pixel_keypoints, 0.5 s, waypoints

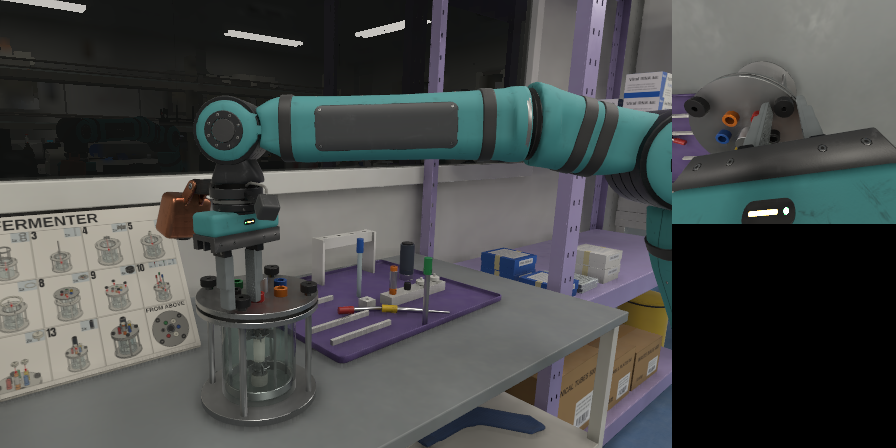R -131 100 634, 1 99 16, -63 13 -76, 34. Base. Camera 1212, 2 -98 -19

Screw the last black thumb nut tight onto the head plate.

R402478501398599503412614497
